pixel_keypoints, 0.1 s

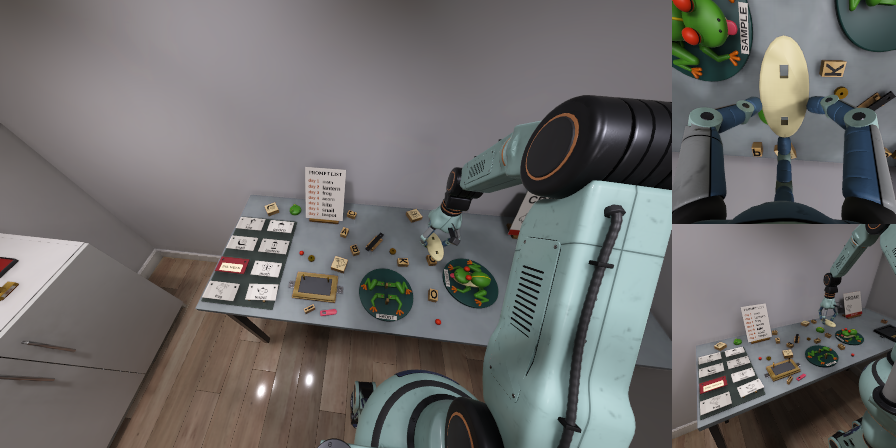R 337 49 773, 2 61 79, -85 -41 34, 57, tips 0 -36 147, 32 18 146, -31 18 146. Base. Camera 768, 0 -61 -79

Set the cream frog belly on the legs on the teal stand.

R596501464593541470575529466t500507498i492495498m507497499 B500500500
